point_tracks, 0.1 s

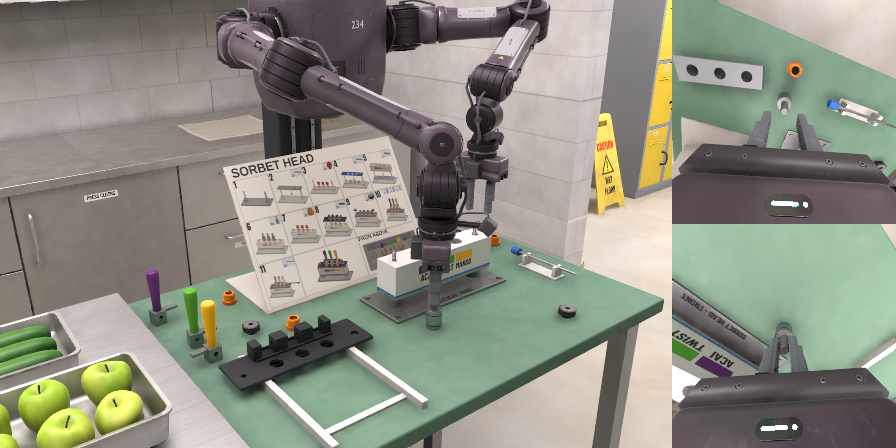R 180 132 1162, 2 93 36, -17 35 -92, 13. L 329 -41 1474, 2 93 36, 76 22 -61, 36. Base. Camera 604, -2 -93 -36
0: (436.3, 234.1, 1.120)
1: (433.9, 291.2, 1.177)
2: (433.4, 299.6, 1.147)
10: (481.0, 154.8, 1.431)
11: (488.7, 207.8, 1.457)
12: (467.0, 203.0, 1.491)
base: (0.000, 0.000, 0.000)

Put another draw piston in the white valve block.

0: (436.7, 233.1, 1.118)
1: (434.2, 291.9, 1.170)
2: (433.9, 297.0, 1.152)
10: (481.1, 154.8, 1.431)
11: (488.7, 207.8, 1.457)
12: (467.0, 203.0, 1.491)
